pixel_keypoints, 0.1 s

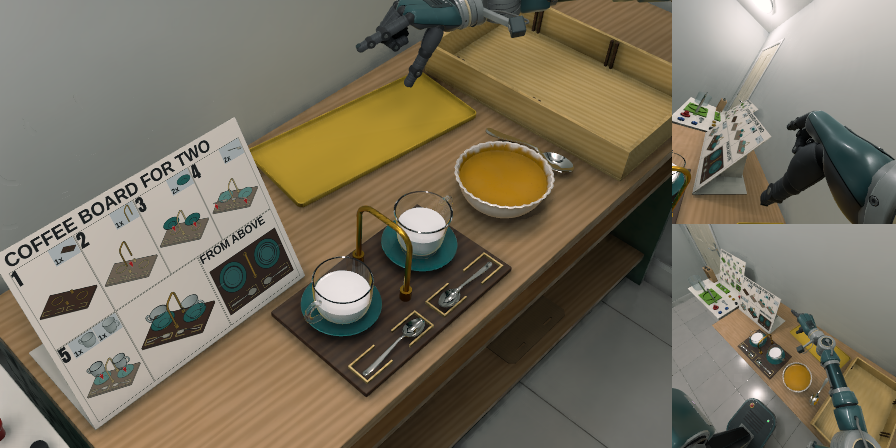R 81 -255 1310, -62 74 26, -68 -34 -65, 72, tips 15 -13 123, 15 106 124, 6 43 75, -10 40 66, -21 39 60. Base. Camera 1090, -1 -69 -72

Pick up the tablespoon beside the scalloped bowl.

R612173522587279530555260529i500500500m500500501r500500501l501500500 B500500500
